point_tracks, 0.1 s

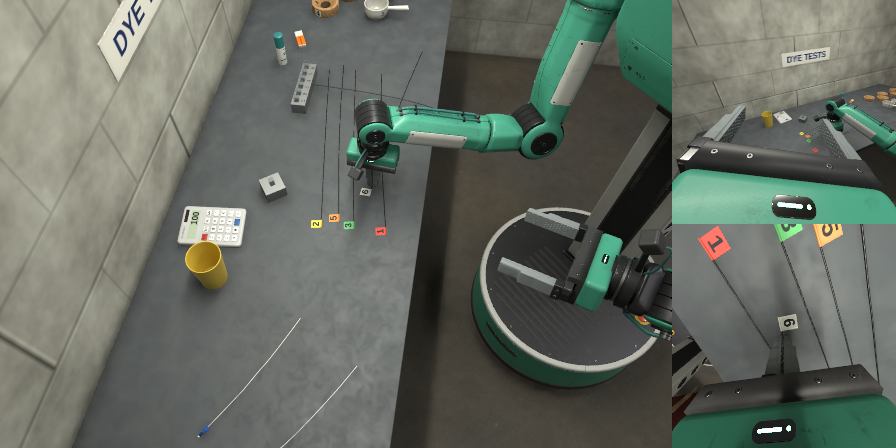R 88 -103 1340, 6 51 86, -96 -20 19, 2. L 262 24 798, -86 -37 36, 52 -57 64, 110. Camera 1963, -6 -51 -86
0: (372.1, 147.8, 1.237)
1: (376.6, 180.3, 1.338)
2: (367.8, 178.6, 1.342)
10: (608.4, 274.5, 0.754)
11: (534.3, 214.2, 0.839)
12: (505.9, 268.6, 0.756)

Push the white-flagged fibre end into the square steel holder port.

0: (371.7, 150.1, 1.235)
1: (377.0, 182.7, 1.335)
2: (366.8, 180.7, 1.340)
10: (608.2, 274.4, 0.754)
11: (534.2, 214.2, 0.839)
12: (505.8, 268.6, 0.756)
